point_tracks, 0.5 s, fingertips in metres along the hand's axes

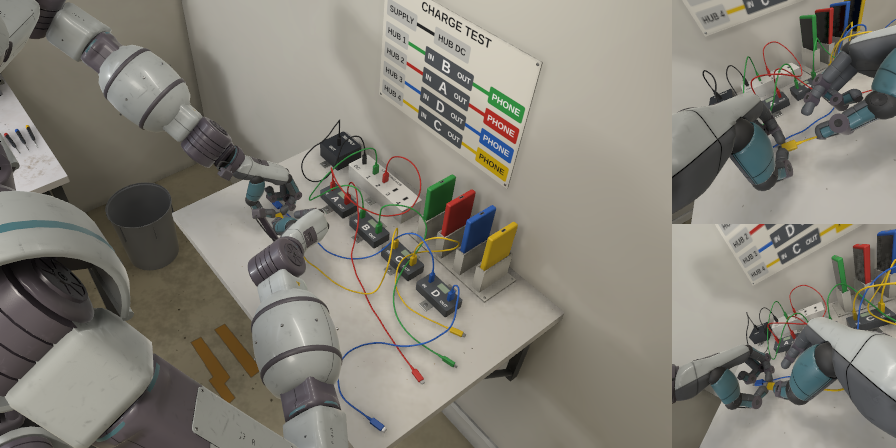R -103 -11 1378, -41 -16 90, 89 -30 35, 14, tips 21 34 153, 23 82 155, 8 54 93. L -137 -21 1460, 13 84 53, -88 34 -32, 1, tips 24 -42 133, 27 -73 135, 9 -55 81. Base. Camera 1882, 0 -69 -73
0: (309.1, 226.7, 1.270)
1: (282.2, 220.2, 1.372)
2: (296.0, 215.7, 1.383)
3 thumb: (0.021, 0.034, 0.153)
4 index: (0.023, 0.082, 0.155)
5 middle: (0.008, 0.054, 0.093)
10: (267.6, 169.5, 1.396)
11: (273.3, 215.6, 1.456)
12: (281.3, 212.6, 1.463)
13 thumb: (0.024, -0.042, 0.133)
14 index: (0.027, -0.073, 0.135)
15 middle: (0.009, -0.055, 0.081)
base: (0.000, 0.000, 0.000)

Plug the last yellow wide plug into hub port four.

0: (306.9, 227.2, 1.283)
1: (280.6, 220.6, 1.385)
2: (294.2, 216.2, 1.397)
4 index: (0.022, 0.082, 0.155)
10: (266.5, 167.2, 1.397)
11: (273.8, 214.6, 1.451)
12: (281.5, 211.7, 1.458)
13 thumb: (0.025, -0.050, 0.130)
14 index: (0.028, -0.065, 0.132)
15 middle: (0.009, -0.055, 0.079)
